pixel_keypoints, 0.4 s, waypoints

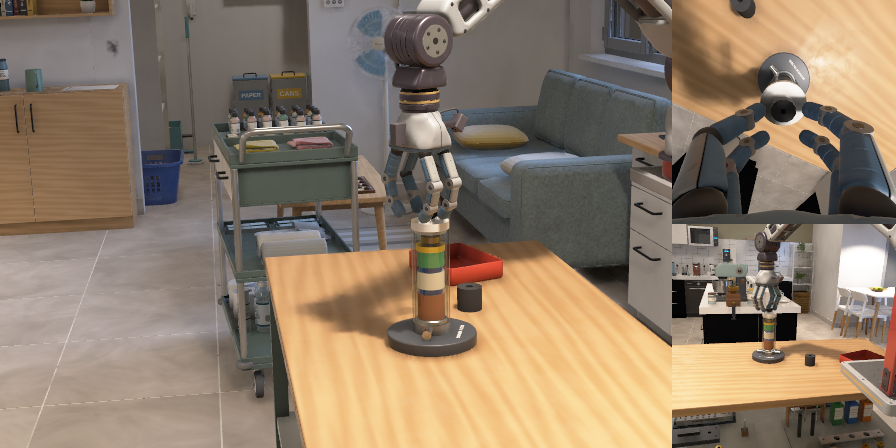R 128 -23 1630, 3 97 23, 62 16 -77, 40, tips 19 -28 146, 18 28 147, -18 26 146, -18 -26 146. Camera 572, -3 -97 -23

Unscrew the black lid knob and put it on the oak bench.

R580356510585467513577479507t500500500i500500500m500501500r500499500
